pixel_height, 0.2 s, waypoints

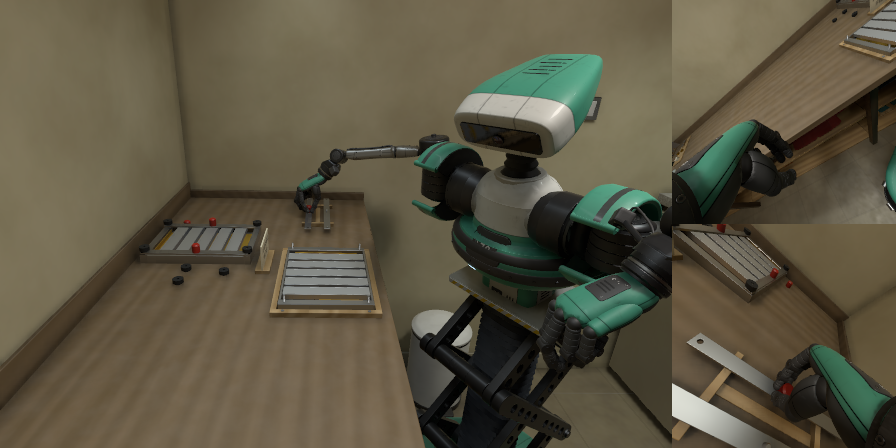R -87 542 1455, -2 100 0, -100 -2 -3, 5, tips 18 33 123, 23 48 123, 6 59 124, -10 43 56, -22 42 51. L 323 380 469, 1 100 1, 100 -1 5, 16, tips 15 -31 125, 23 -61 126, 7 -62 126, -10 -40 66, -21 -39 59. Base. Camera 573, 1 38 93, 100 -3 0

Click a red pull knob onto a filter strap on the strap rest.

R308208033500500499495t499517494i499497499m500491497r500500500l500500500 L566355194500500500501t500500500m500500500r500500500l500500499 B500500500
